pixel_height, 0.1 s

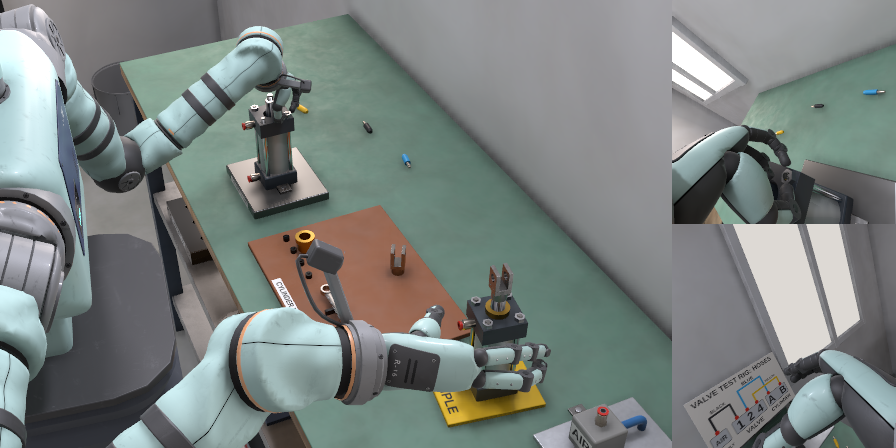R 112 575 566, 56 39 73, 80 -4 -59, 81, tips 13 -10 103, 18 89 104, 3 90 105. L -114 905 1453, 0 100 0, -19 0 -98, 8, tips 10 -25 90, 21 -53 92, 6 -37 59. Base. Camera 1066, -2 62 78, 100 3 0

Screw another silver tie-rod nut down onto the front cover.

R486335490 L286116161500500500501t508500500i494501500m500500500 B500500500
